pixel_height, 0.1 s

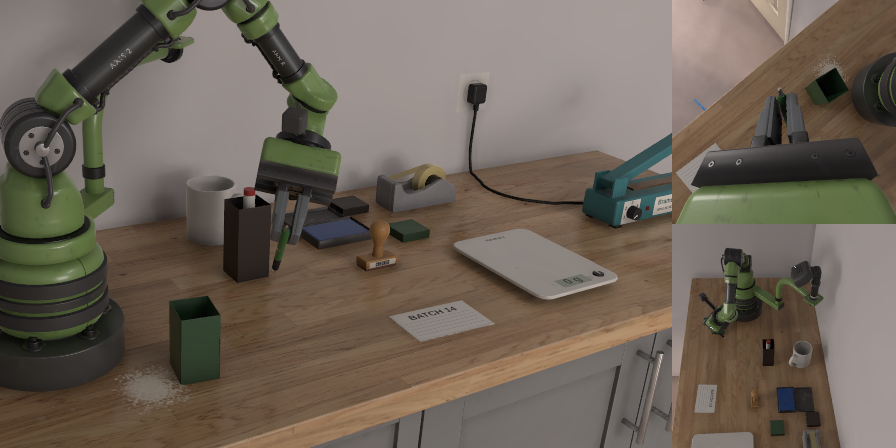R -33 404 967, -12 73 -68, -99 -16 -1, 11. Camera 580, 2 38 93, 100 -6 0

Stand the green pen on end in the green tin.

R235212205466512494495
